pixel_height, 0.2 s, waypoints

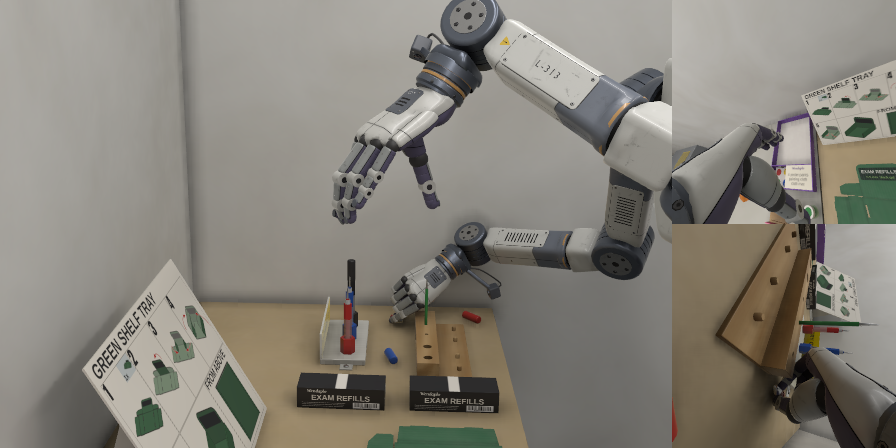R 125 704 1790, -65 69 31, -43 -1 -90, 0, tips 15 36 124, 16 59 126, 7 44 67, -10 41 59, -22 40 54. L 59 267 1032, 0 100 0, 92 0 40, 96, tips 15 12 123, 21 -106 124, 4 -106 125, -13 -107 122, -28 -104 102. Base. Camera 718, 0 27 96, 100 0 0

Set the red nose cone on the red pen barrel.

R396310026500500500499t501508498i501492498m500500499r500500499l500500499 L387203452 B500500500
